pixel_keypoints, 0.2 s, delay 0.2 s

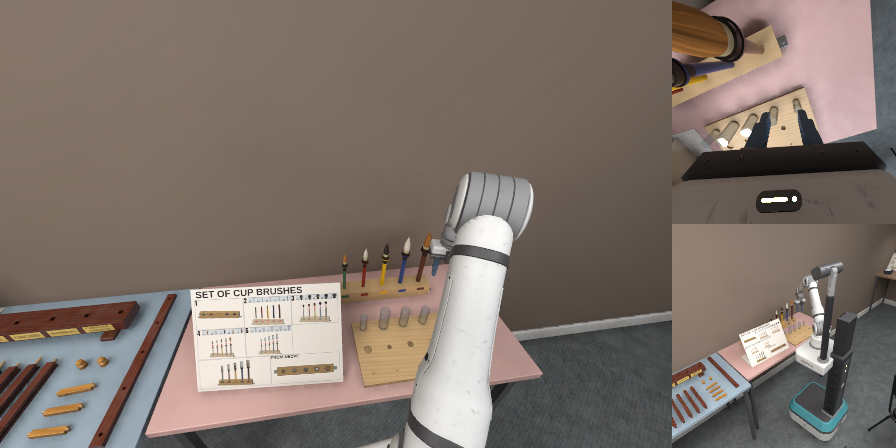R 357 164 865, -1 84 55, 99 10 -14, 39. Base. Camera 819, 0 -83 -56

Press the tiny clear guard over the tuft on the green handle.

R619571510600607509618612509 B500500500
